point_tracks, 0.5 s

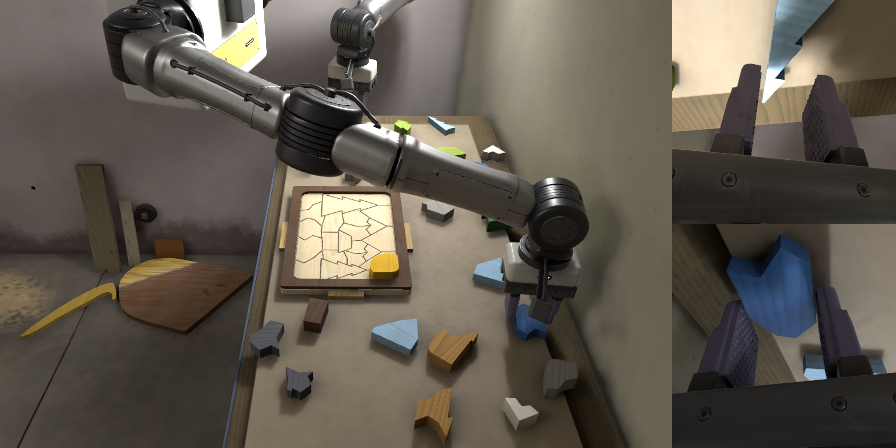R 285 124 852, 0 79 61, -99 -7 10, 42. L 35 -262 1283, 0 79 61, -95 -19 25, 32. Base. Camera 653, 0 -79 -61
0: (545.6, 244.4, 0.779)
1: (549.6, 309.0, 0.849)
2: (506.4, 305.3, 0.855)
10: (351.9, 52.7, 1.210)
11: (339.9, 103.6, 1.289)
12: (362.1, 106.9, 1.277)
base: (0.000, 0.000, 0.000)

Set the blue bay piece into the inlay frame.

0: (546.9, 239.8, 0.774)
1: (547.6, 304.9, 0.845)
2: (510.4, 301.7, 0.850)
